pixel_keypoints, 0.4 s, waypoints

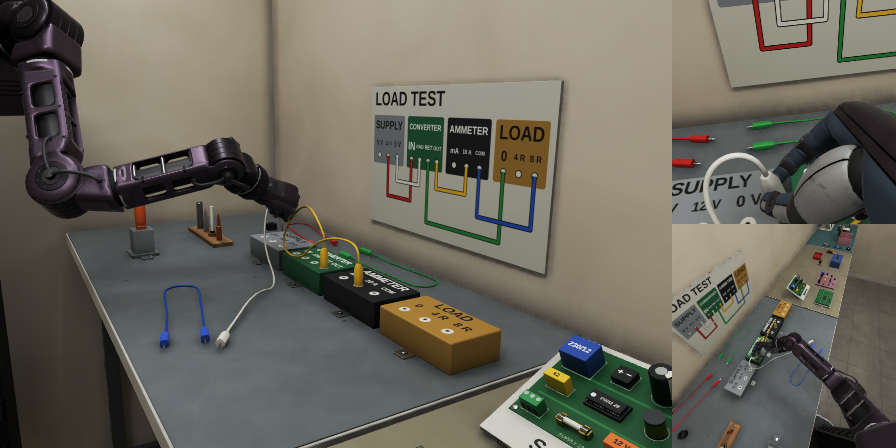R -108 -22 1102, -9 54 84, 99 -2 12, 2, tips 12 30 104, 13 49 105, 5 38 52, -8 36 47, -18 35 43. Base. Camera 337, 0 -98 -21

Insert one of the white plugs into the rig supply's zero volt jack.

R450455529442494534450494534t502512496i502488496m500500500r500500500l500500500 B500500500
